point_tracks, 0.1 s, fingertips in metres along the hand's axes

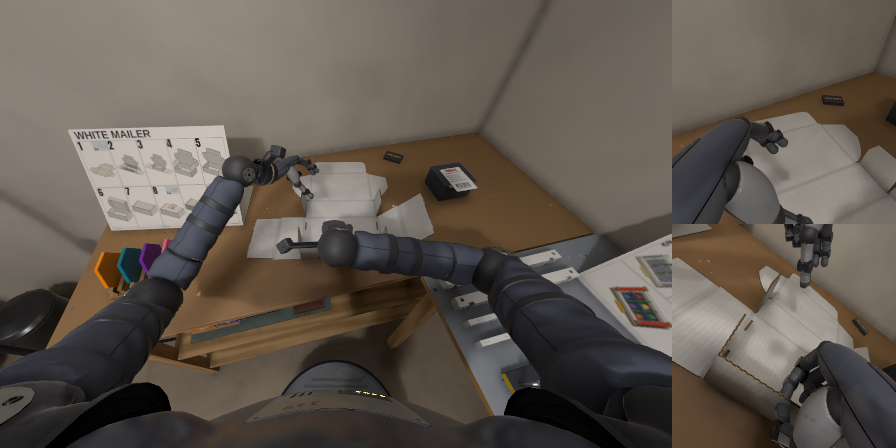R -15 68 622, -1 57 82, -1 -82 57, 0, tips 17 34 107, 20 48 105, 7 45 63, -10 43 56, -22 41 51. L -73 -126 674, 65 44 62, -7 85 -53, 82, tips 15 2 124, 24 -95 125, 6 -95 126, -10 -40 66, -22 -39 59. Base. Head 1 52. Camera 586, 0 -62 -79
0: (328.9, 222.8, 0.524)
1: (329.5, 250.9, 0.616)
2: (329.5, 244.5, 0.628)
3 thumb: (0.017, 0.034, 0.107)
4 index: (0.020, 0.048, 0.105)
5 middle: (0.007, 0.045, 0.063)
6 ring: (-0.010, 0.043, 0.056)
7 little: (-0.022, 0.041, 0.051)
10: (278.8, 156.3, 0.600)
11: (308.7, 194.3, 0.647)
12: (312.9, 169.1, 0.701)
13 thumb: (0.015, 0.002, 0.124)
14 index: (0.024, -0.095, 0.125)
15 middle: (0.006, -0.095, 0.126)
16 ring: (-0.010, -0.040, 0.066)
17 little: (-0.022, -0.039, 0.059)
base: (0.000, 0.000, 0.000)
head: (0.010, 0.906)

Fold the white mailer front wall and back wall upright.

0: (328.7, 224.6, 0.532)
1: (329.7, 252.2, 0.624)
2: (329.6, 246.0, 0.636)
3 thumb: (0.019, 0.049, 0.097)
4 index: (0.023, 0.034, 0.095)
5 middle: (0.007, 0.044, 0.063)
7 little: (-0.021, 0.040, 0.052)
10: (275.0, 160.5, 0.620)
11: (311.2, 191.3, 0.655)
12: (309.4, 169.8, 0.719)
15 middle: (0.006, -0.096, 0.125)
17 little: (-0.021, -0.039, 0.060)
